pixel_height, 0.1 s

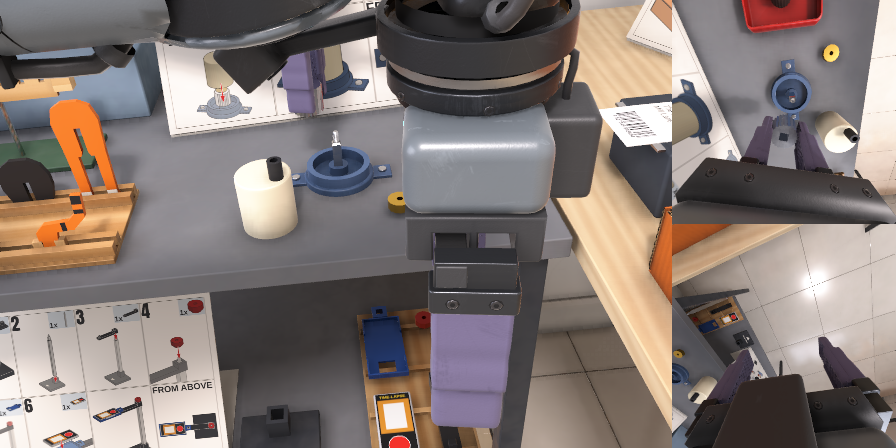R 42 230 227, 0 100 0, -12 0 -99, 94. L -57 307 651, 0 100 0, -26 0 -97, 33. Base. Camera 409, -5 60 80, 100 8 0

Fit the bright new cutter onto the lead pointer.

R460312179 L323098098500482500468 B500500500
